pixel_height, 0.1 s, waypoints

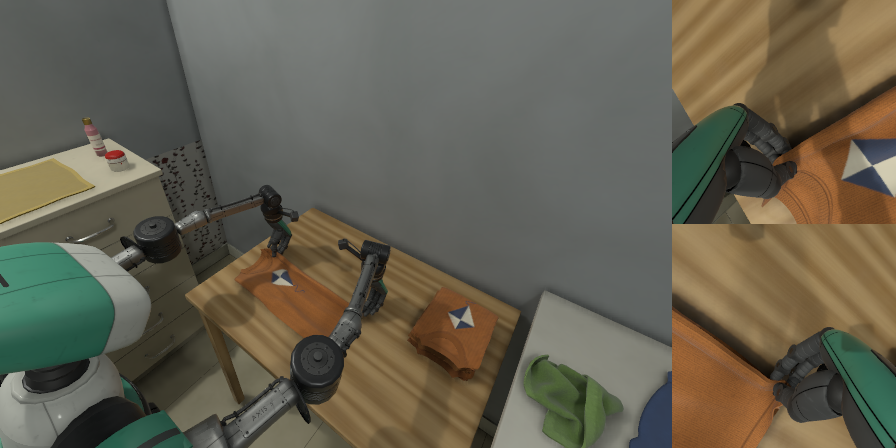R 84 777 574, -36 82 -45, 49 58 65, 0, tips 16 46 121, 24 58 125, 3 57 124, -13 52 122, -28 55 109. L -191 777 795, -33 82 -46, -51 -57 -65, 0, tips 16 -43 123, 20 -59 126, 3 -56 125, -13 -51 122, -27 -54 109. Base. Camera 812, 2 63 78, 100 -3 0

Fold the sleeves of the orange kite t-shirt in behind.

R357307033502500499501t503526485i496482493m501492496r500500500l500500500 L275253033501500499501t503470483i500521491m501508496r500500500l500500500 B500500500
